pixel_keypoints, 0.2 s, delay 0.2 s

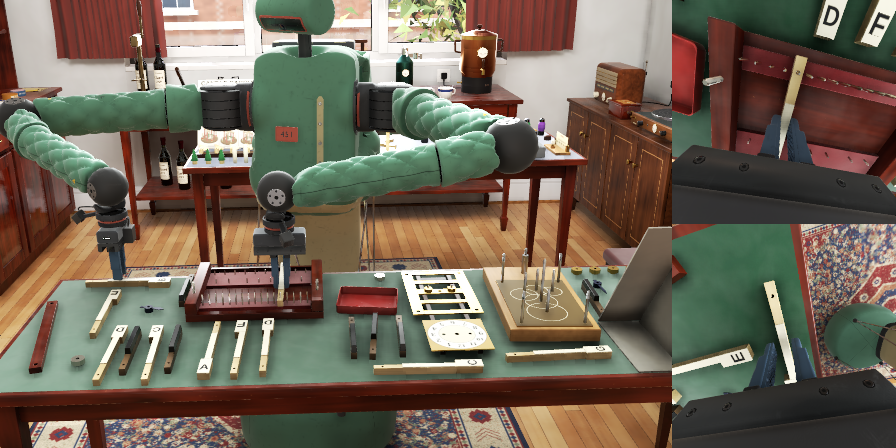R -506 112 1629, 2 94 34, -2 -34 94, 22. L -120 128 1537, 1 94 34, -100 2 -3, 11. Base. Camera 1490, -1 -94 -34

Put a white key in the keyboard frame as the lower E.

R279508504283585504288574504 L443509500440585500450584500
